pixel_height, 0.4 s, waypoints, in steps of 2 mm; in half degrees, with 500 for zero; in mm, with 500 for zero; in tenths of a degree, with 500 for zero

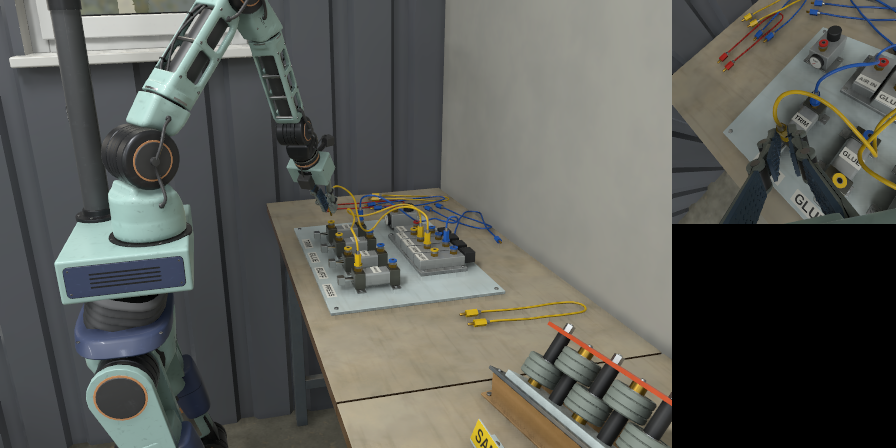R -35 488 1540, 24 80 54, 91 1 -42, 12. Base. Camera 1454, -1 33 94, 100 3 0

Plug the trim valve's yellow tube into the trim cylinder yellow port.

R327209475500500500488 B500500500
